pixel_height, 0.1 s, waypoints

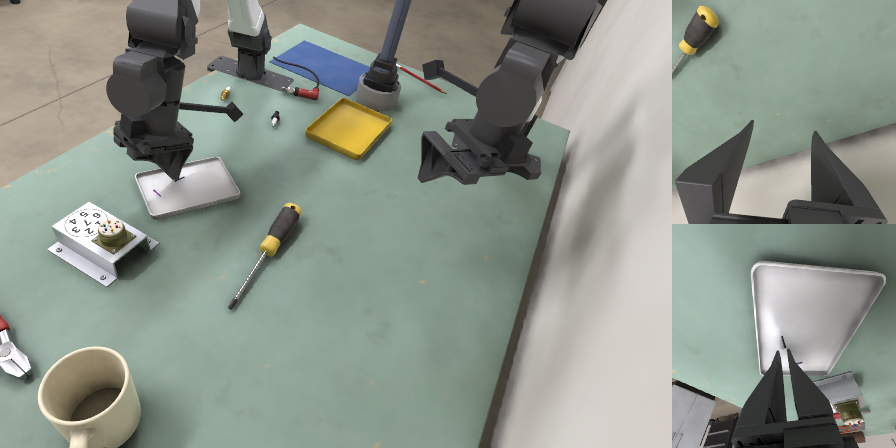R -196 530 595, -18 97 -18, 72 0 -69, 10. L 220 389 502, -7 99 -8, 93 10 36, 75. Camera 555, 11 71 69, 99 -15 0

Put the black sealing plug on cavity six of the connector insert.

R174174020499498500499 L444171166499501500500
